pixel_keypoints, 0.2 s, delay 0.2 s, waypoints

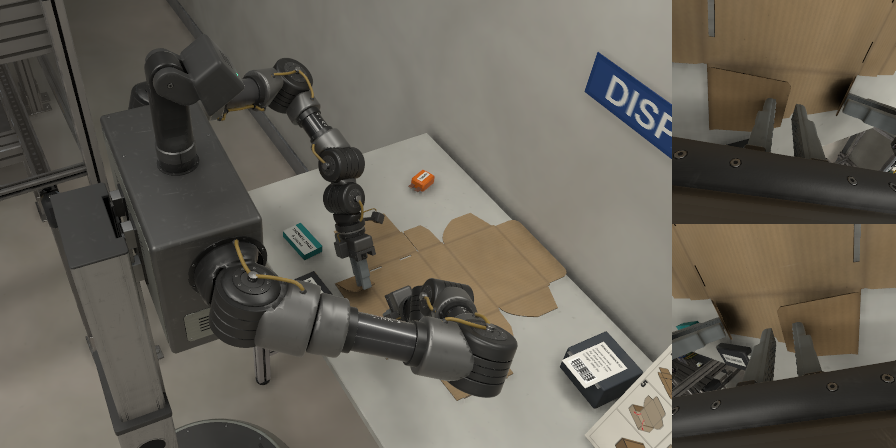R 124 217 1667, -29 25 92, 38 91 -13, 20. L 65 137 1744, 22 94 27, 42 16 -90, 20. Base. Camera 2260, 4 -70 -71

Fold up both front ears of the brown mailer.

R573637509549632508555657509 L515522507532596502523590506 B500500499
